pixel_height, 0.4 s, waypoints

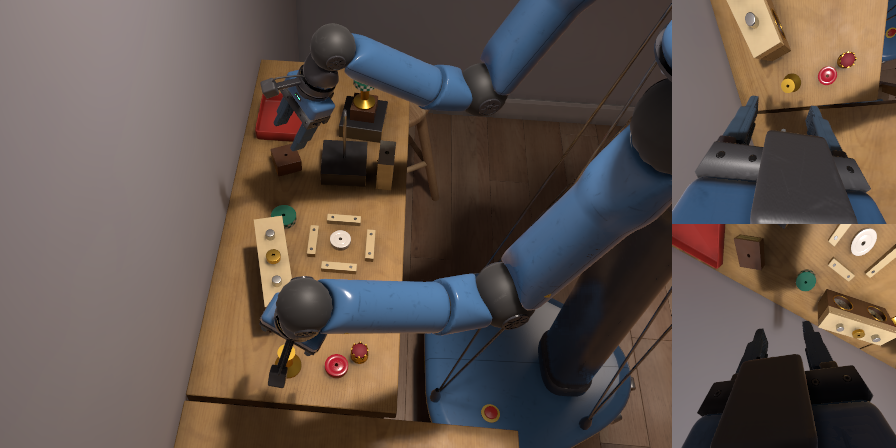R -84 969 893, -36 93 2, 54 23 -81, 52. L -73 1024 497, -15 95 28, 87 26 -42, 70. Base. Camera 1204, 0 82 57, 100 0 0

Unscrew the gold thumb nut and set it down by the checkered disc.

R280173220501492482492 L278295169531450474500 B500500500
